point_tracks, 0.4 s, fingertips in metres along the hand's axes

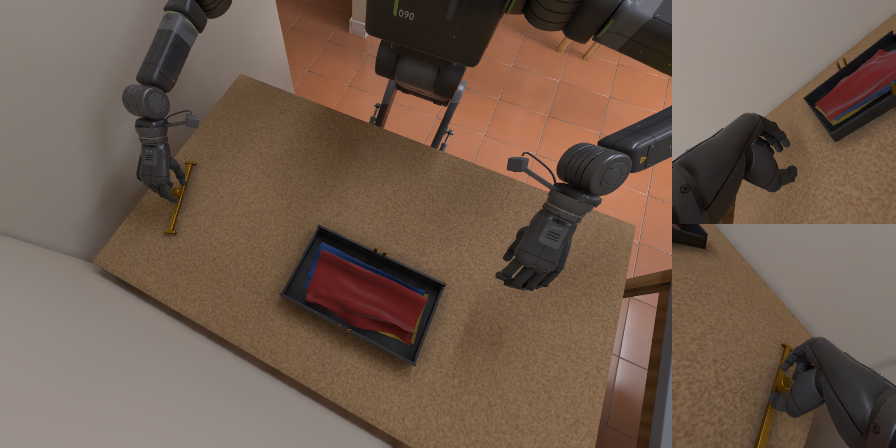R -413 -89 816, 2 44 90, -13 89 -43, 24, tips 15 20 125, 15 74 126, 6 44 74, -10 40 65, -22 40 59. L 337 83 617, -4 50 86, 45 -76 47, 30, tips 15 -24 124, 21 -69 125, 4 -69 125, -13 -69 122, -28 -71 109. Base. Camera 759, -3 -36 -93
0: (152.3, 160.9, 0.708)
1: (180.2, 182.2, 0.825)
2: (174.3, 196.3, 0.806)
3 thumb: (0.015, 0.020, 0.125)
4 index: (0.015, 0.074, 0.126)
5 middle: (0.006, 0.044, 0.074)
6 ring: (-0.010, 0.040, 0.065)
7 little: (-0.022, 0.040, 0.059)
10: (542.9, 237.0, 0.513)
11: (507.6, 254.8, 0.628)
12: (502.7, 275.6, 0.605)
13 thumb: (0.015, -0.024, 0.124)
14 index: (0.021, -0.069, 0.125)
15 middle: (0.004, -0.069, 0.125)
16 ring: (-0.013, -0.069, 0.122)
17 little: (-0.028, -0.071, 0.109)
base: (0.000, 0.000, 0.000)

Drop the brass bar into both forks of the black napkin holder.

0: (141.6, 157.5, 0.683)
1: (173.5, 177.3, 0.802)
2: (166.3, 192.5, 0.785)
3 thumb: (0.015, 0.019, 0.124)
4 index: (0.015, 0.075, 0.125)
5 middle: (0.006, 0.044, 0.075)
7 little: (-0.021, 0.040, 0.059)
10: (543.0, 236.8, 0.513)
11: (507.8, 254.6, 0.629)
12: (502.9, 275.5, 0.605)
13 thumb: (0.015, -0.025, 0.124)
17 little: (-0.027, -0.071, 0.109)
